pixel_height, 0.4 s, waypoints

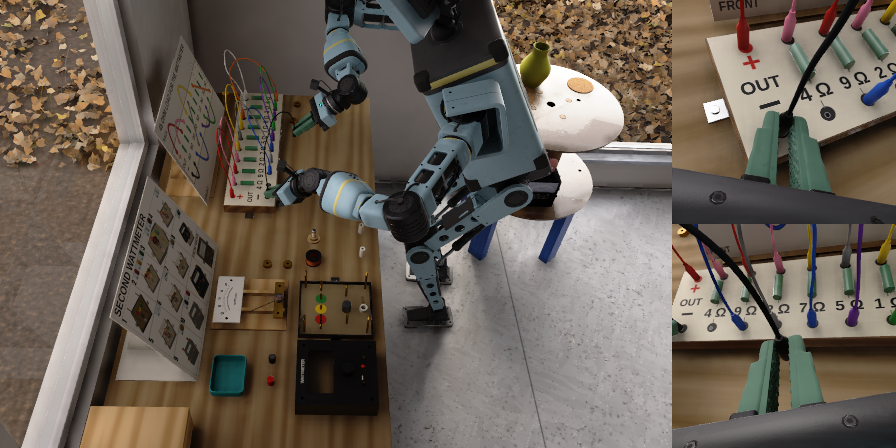R -59 1289 1552, -76 62 -16, -21 1 98, 10. L -130 1362 1355, -67 62 40, 52 1 86, 10. Base. Camera 1420, 3 74 67, 100 -4 0

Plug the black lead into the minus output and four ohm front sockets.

R297129131500500500490 L270196039500500499490 B500500500
